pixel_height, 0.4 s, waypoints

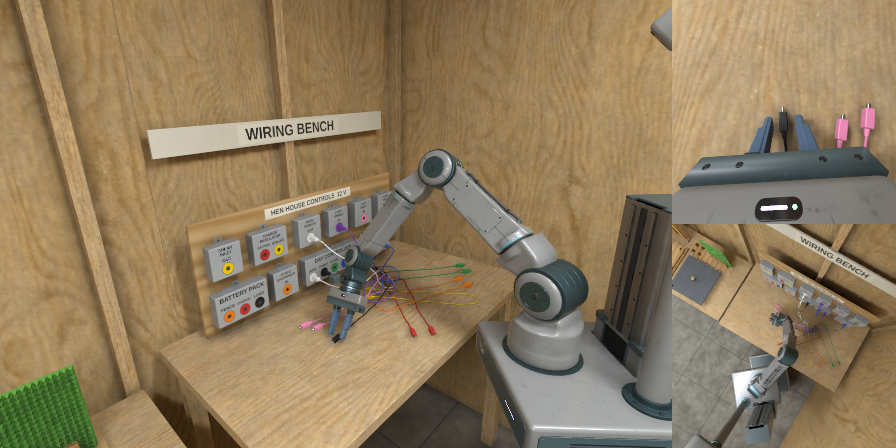R -27 636 934, -33 82 -46, -81 0 59, 31. Base. Camera 658, -2 31 95, 100 5 0

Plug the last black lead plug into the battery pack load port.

R337334014500500500500 B500500500
